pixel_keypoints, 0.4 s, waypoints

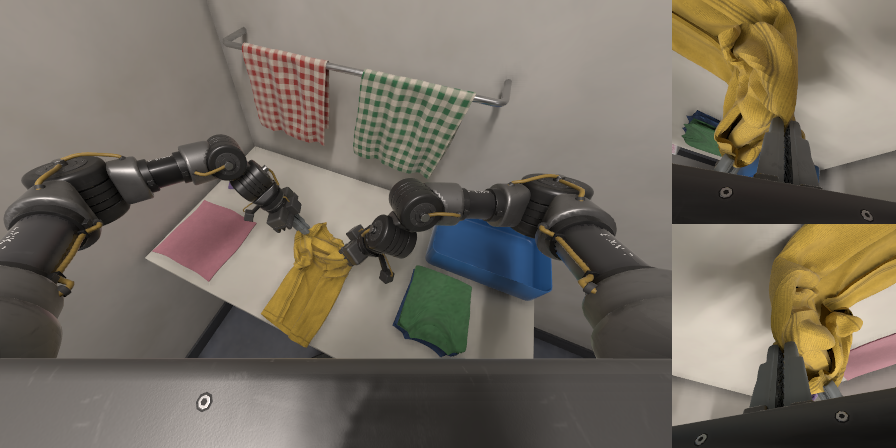R 30 67 675, -38 20 90, -72 55 -42, 3. L -89 14 712, 50 54 67, 7 -80 59, 3. Base. Head 0 56. Camera 759, 0 -56 -83

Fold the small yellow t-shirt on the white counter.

R526539459505545461502553466 L432479463462515460460521469 B500500500
